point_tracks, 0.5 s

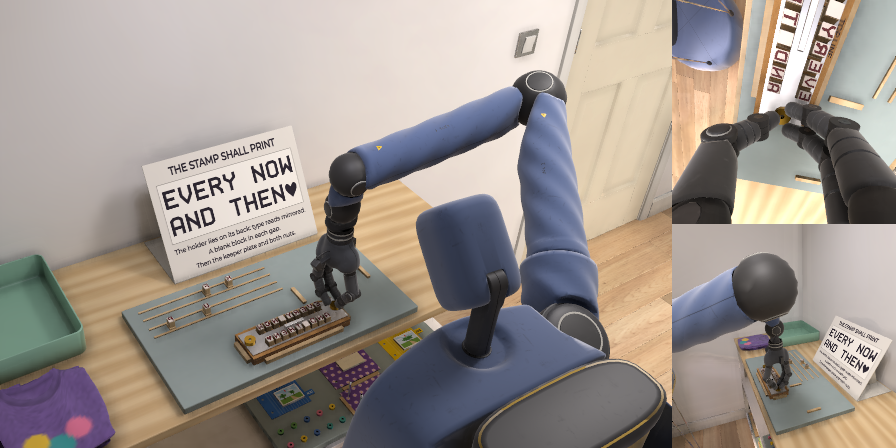R -3 171 1838, -6 80 60, -71 -46 54, 4, tips 0 -17 176, 15 10 178, -15 8 176. Base. Camera 1310, 6 -80 -60
0: (337.1, 256.6, 1.766)
1: (337.4, 299.0, 1.832)
2: (330.2, 293.9, 1.844)
3: (0.000, -0.017, 0.176)
4: (0.015, 0.010, 0.178)
5: (-0.015, 0.008, 0.176)
base: (0.000, 0.000, 0.000)

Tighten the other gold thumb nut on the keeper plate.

0: (337.4, 254.6, 1.763)
1: (339.7, 296.9, 1.830)
2: (329.0, 293.1, 1.838)
3: (0.000, -0.019, 0.177)
5: (-0.015, 0.013, 0.180)
